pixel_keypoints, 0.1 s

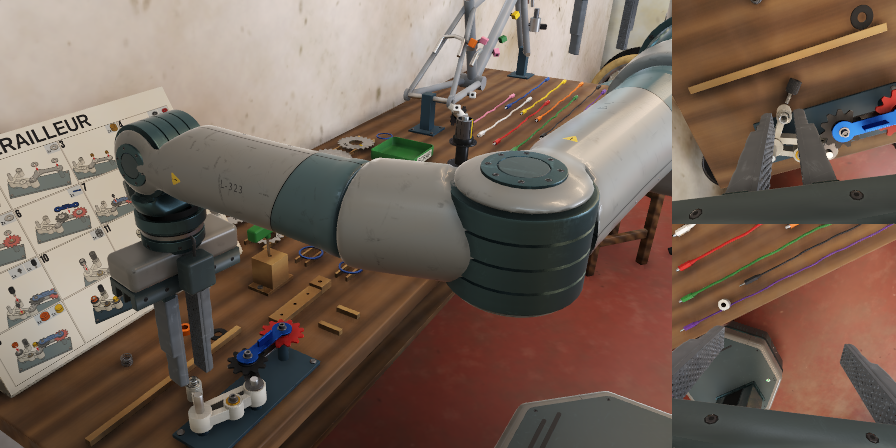R 606 -410 1466, 0 89 46, 93 -17 33, 128. L -166 162 725, 0 89 46, 68 -34 65, 22. Base. Camera 1323, 0 -89 -46

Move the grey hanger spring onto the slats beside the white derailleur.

R770154500 L343576500362691506347727494 B500500500
